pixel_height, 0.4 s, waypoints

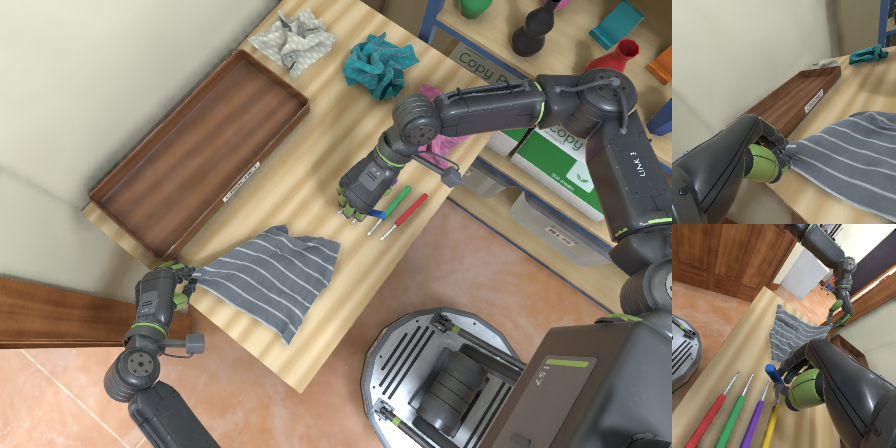R 66 849 254, -1 100 -1, -71 -1 -70, 6, tips 17 38 123, 21 61 125, 4 57 124, -13 54 121, -28 56 110. L -268 874 116, 24 92 32, 27 26 -93, 0, tips 16 -44 122, 21 -57 125, 4 -54 124, -12 -52 122, -27 -54 109. Base. Camera 933, 1 97 25, 100 -1 0

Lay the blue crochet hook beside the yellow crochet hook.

R361193081502552501494t500505498i500495498r500500500l500500500 L191279060500500500500t501492497i499506497m500501499r500499500l500500500 B500500500
